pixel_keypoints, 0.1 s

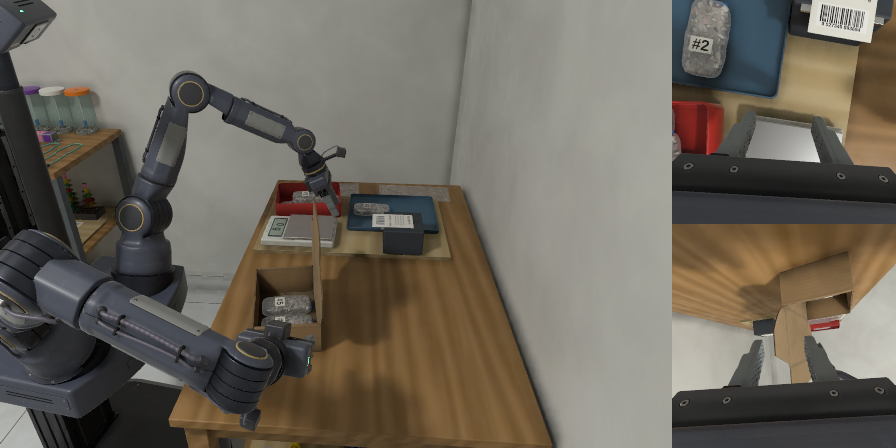R -72 197 824, 21 2 98, -97 -14 22, 45. L -3 -51 1418, 42 80 44, -1 48 -88, 62. Base. Camera 741, 0 -88 -48

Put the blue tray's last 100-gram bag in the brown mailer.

R433696500475675500439665500 L491416527509475526509457525 B500500500
